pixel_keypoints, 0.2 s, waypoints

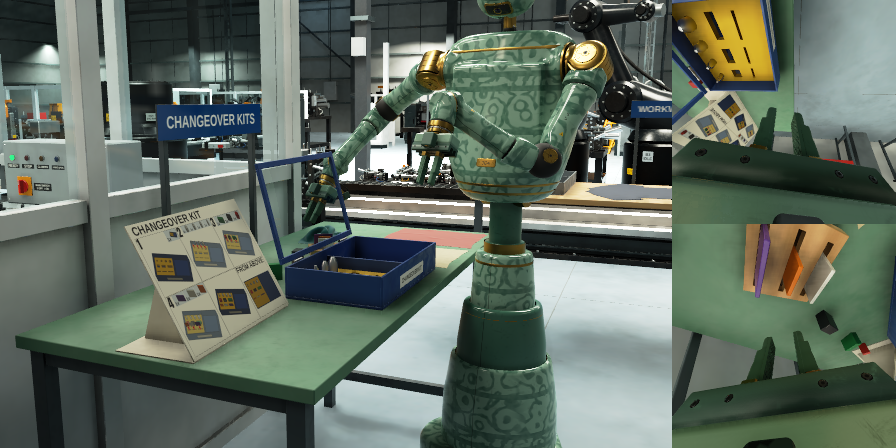R -87 -18 2307, -42 89 -20, 61 12 -78, 27. L 229 -113 1753, -29 94 -19, 76 10 -64, 23. Base. Camera 504, -1 -98 -17

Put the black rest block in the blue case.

R479444492460490489470493491 L600369500596433500581432500 B500500500
